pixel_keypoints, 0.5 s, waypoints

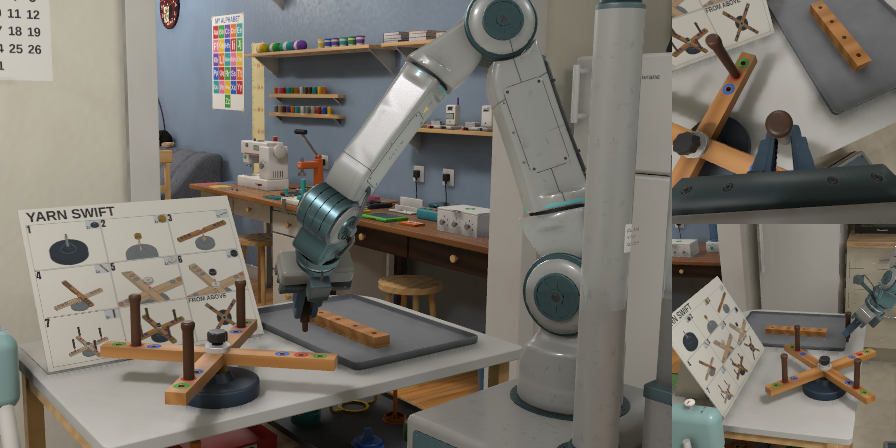R -49 136 1317, -17 68 72, 96 -4 26, 15. Camera 1310, 1 -99 -15

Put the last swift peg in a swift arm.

R476574457459648462472647459
